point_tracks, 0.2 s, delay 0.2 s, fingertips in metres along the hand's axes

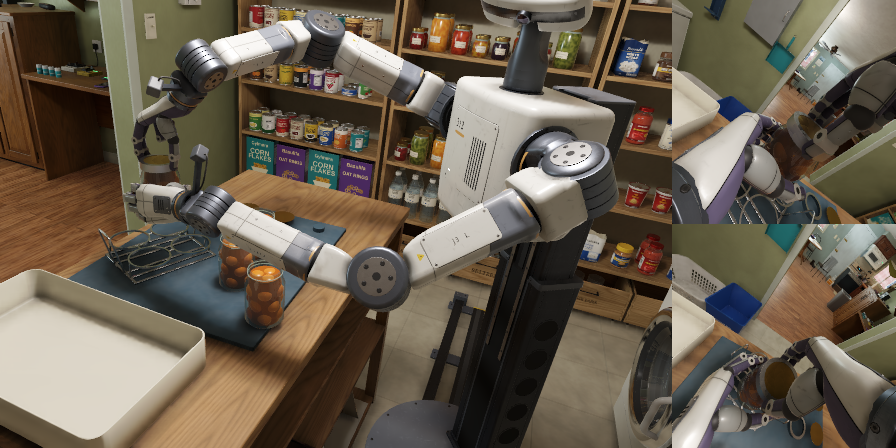R -360 -132 974, -8 89 44, -91 -25 33, 65, tips 21 6 125, 22 87 126, 5 85 126, -10 43 56, -22 42 50. L -367 -74 1003, -24 -21 95, 97 -4 24, 87, tips 15 4 124, 21 -98 126, 4 -98 126, -13 -98 122, -28 -95 107. Base. Camera 623, 8 -89 -45
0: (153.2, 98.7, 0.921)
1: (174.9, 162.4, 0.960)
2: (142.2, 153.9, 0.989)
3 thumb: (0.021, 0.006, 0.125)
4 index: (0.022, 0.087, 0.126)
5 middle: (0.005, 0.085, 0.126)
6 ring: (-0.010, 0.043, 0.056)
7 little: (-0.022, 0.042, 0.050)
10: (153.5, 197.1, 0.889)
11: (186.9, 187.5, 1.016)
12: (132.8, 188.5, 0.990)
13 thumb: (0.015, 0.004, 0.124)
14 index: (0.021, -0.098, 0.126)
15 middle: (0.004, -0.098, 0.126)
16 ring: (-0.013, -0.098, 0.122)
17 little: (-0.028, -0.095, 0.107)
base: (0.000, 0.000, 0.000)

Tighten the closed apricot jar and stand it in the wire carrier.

0: (153.6, 97.2, 0.920)
1: (172.3, 160.3, 0.961)
2: (145.3, 153.2, 0.985)
3 thumb: (0.017, 0.038, 0.120)
4 index: (0.022, 0.073, 0.125)
5 middle: (0.007, 0.070, 0.123)
6 ring: (-0.011, 0.043, 0.055)
10: (153.1, 198.4, 0.870)
11: (189.0, 188.3, 0.998)
12: (129.9, 189.4, 0.970)
13 thumb: (0.015, 0.009, 0.124)
14 index: (0.021, -0.102, 0.126)
15 middle: (0.004, -0.102, 0.126)
16 ring: (-0.013, -0.103, 0.122)
17 little: (-0.028, -0.101, 0.104)
